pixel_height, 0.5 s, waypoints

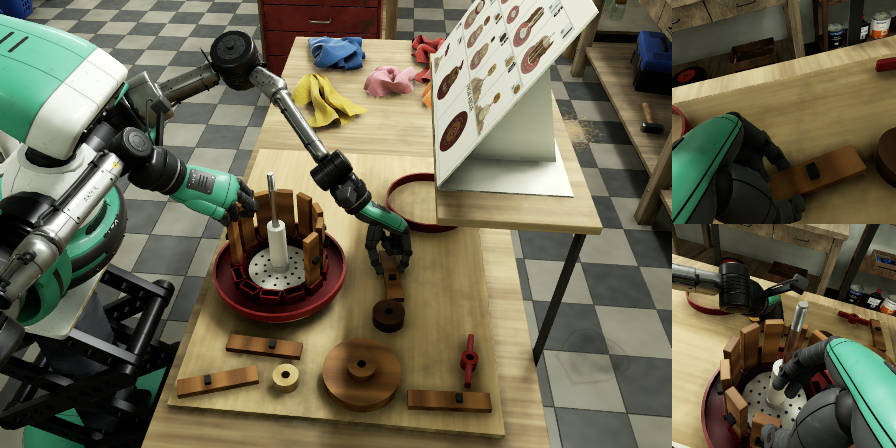R -187 626 760, 7 90 44, 99 0 -15, 33, tips 15 23 124, 23 71 126, 6 71 125, -10 40 61, -22 39 55. L 98 799 781, 3 91 -41, -100 0 -9, 13, tips 15 -28 124, 15 -68 126, 7 -43 73, -10 -40 65, -21 -39 59. Base. Camera 826, -1 66 75, 100 1 0

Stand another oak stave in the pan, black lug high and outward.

R246202258522510512501t500499500i500500500m500500500r500500504l500500504 L387251069497498495487t501487497i502514497m500500494r500500494l501499496 B500500500
